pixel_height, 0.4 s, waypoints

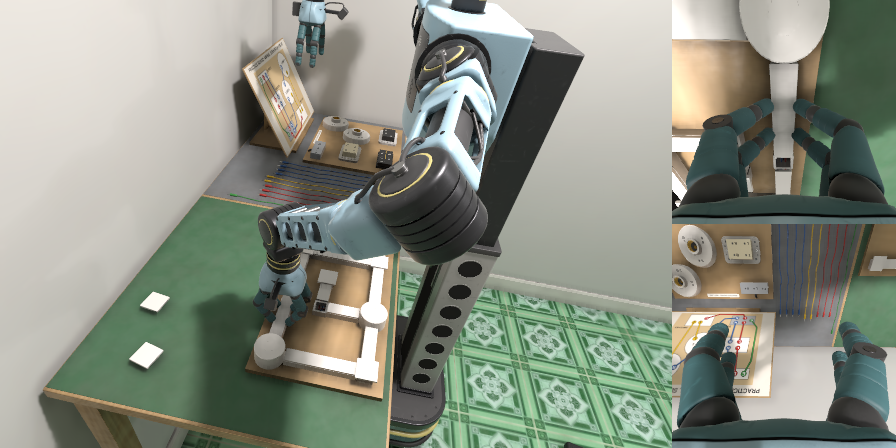R -39 297 1121, 0 100 0, -15 0 -99, 112, tips 19 -66 131, 19 66 131, -19 66 131, -19 -66 131. L -42 624 499, 1 100 0, -99 1 17, 18, tips 19 17 129, 19 -18 130, -19 -17 130, -19 17 130. Base. Camera 658, 6 62 79, 99 -10 0

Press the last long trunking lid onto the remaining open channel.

R310054361500500500500 L282310034500500501495t500501500i500499500m500499500r500501500 B500500500
